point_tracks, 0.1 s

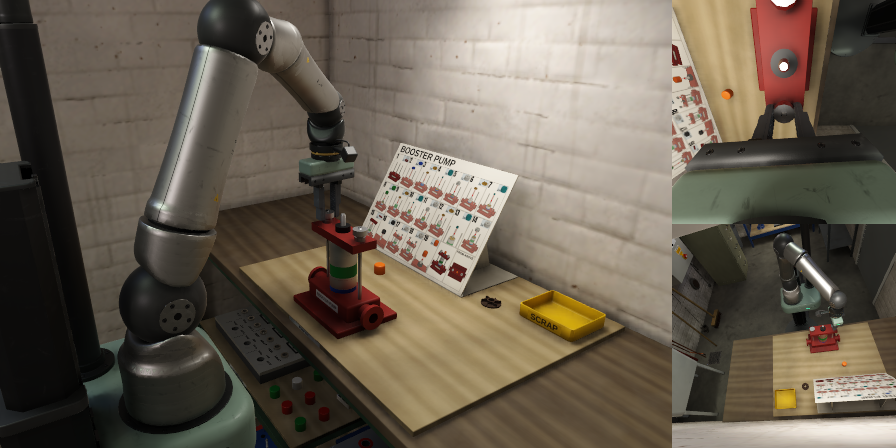R -18 -24 1136, 1 94 35, -80 22 -56, 27. Base. Camera 597, -1 -94 -35
0: (325.6, 156.7, 1.094)
1: (335.4, 209.4, 1.149)
2: (317.7, 213.9, 1.123)
base: (0.000, 0.000, 0.000)

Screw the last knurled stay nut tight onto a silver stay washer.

0: (325.6, 156.7, 1.094)
1: (330.5, 210.6, 1.141)
2: (322.8, 212.5, 1.130)
